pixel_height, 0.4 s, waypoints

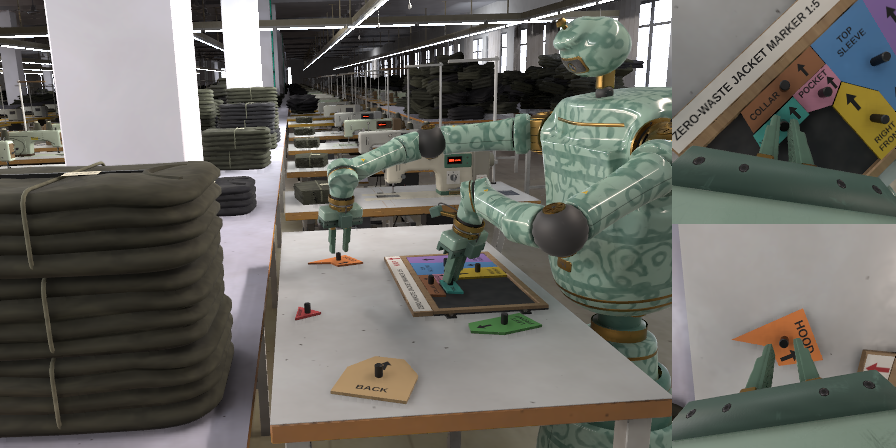R -7 451 1655, -8 98 19, 93 0 37, 27. L 252 455 1386, -22 94 28, 79 0 61, 13. Base. Camera 491, -1 23 97, 100 3 0

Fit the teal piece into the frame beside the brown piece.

R337252022500500501500 L449278029500500500487 B500500500
